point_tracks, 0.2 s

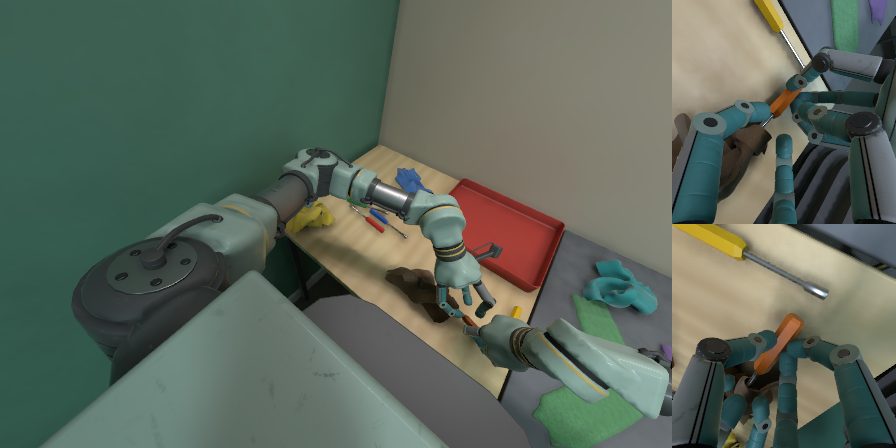R 332 255 514, 9 34 94, -77 62 -15, 10, tips 0 -16 145, 5 10 143, -7 9 143. L 303 193 515, 41 87 28, 49 5 -87, 32, tips 0 24 146, 21 -12 146, -21 -12 147. Base. Camera 598, 0 -64 -77
0: (514.6, 342.6, 0.401)
1: (484.1, 329.8, 0.516)
2: (475.4, 338.8, 0.512)
3: (0.000, -0.016, 0.145)
4: (0.005, 0.010, 0.143)
5: (-0.007, 0.009, 0.143)
10: (453.5, 264.3, 0.481)
11: (478.7, 311.3, 0.492)
12: (456.1, 302.8, 0.537)
13: (0.000, 0.024, 0.146)
14: (0.021, -0.012, 0.146)
15: (-0.021, -0.012, 0.147)
base: (0.000, 0.000, 0.000)

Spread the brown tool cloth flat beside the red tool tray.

0: (514.5, 342.6, 0.401)
1: (482.7, 331.3, 0.515)
2: (476.8, 337.3, 0.512)
3: (0.000, -0.002, 0.138)
4: (-0.006, -0.003, 0.134)
5: (0.004, -0.002, 0.135)
10: (451.3, 268.7, 0.492)
11: (478.1, 315.1, 0.499)
12: (455.9, 306.8, 0.545)
